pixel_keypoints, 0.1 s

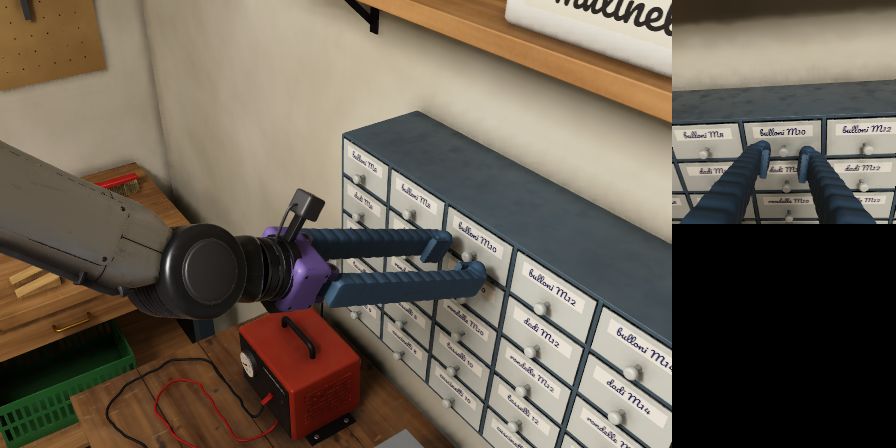R 153 51 881, 71 2 71, 56 60 -57, 40. Camera 2069, 0 -83 -56

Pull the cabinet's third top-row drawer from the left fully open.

R562557517605536513631574517
